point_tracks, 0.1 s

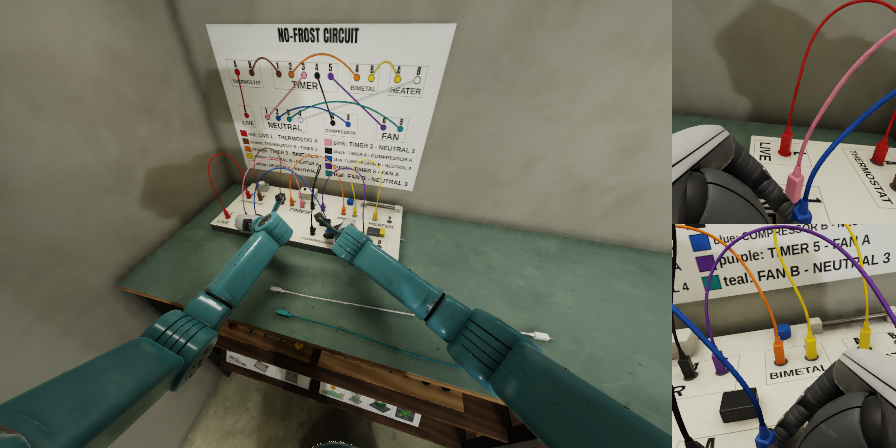R -20 32 689, -58 24 78, 64 -45 62, 0, tips 19 37 124, 16 57 126, 7 45 63. L -256 -9 732, -2 -2 100, 100 4 2, 0, tips 18 -38 123, 16 -58 125, 7 -45 63. Base. Camera 525, 0 -75 -66
0: (353.9, 224.1, 0.595)
1: (326.4, 234.8, 0.682)
2: (330.7, 231.7, 0.695)
3: (0.019, 0.037, 0.124)
4: (0.016, 0.057, 0.126)
5: (0.007, 0.045, 0.063)
10: (242.1, 220.9, 0.612)
11: (259.7, 220.4, 0.733)
12: (253.5, 220.2, 0.732)
13: (0.018, -0.038, 0.123)
14: (0.016, -0.058, 0.125)
15: (0.007, -0.045, 0.063)
base: (0.000, 0.000, 0.000)

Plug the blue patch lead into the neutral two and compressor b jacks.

0: (353.2, 226.9, 0.604)
1: (326.3, 237.7, 0.691)
2: (330.6, 234.7, 0.703)
3: (0.020, 0.069, 0.109)
4: (0.023, 0.026, 0.109)
10: (243.6, 223.2, 0.621)
11: (260.8, 223.1, 0.741)
12: (254.8, 222.9, 0.741)
13: (0.019, -0.066, 0.110)
14: (0.022, -0.028, 0.110)
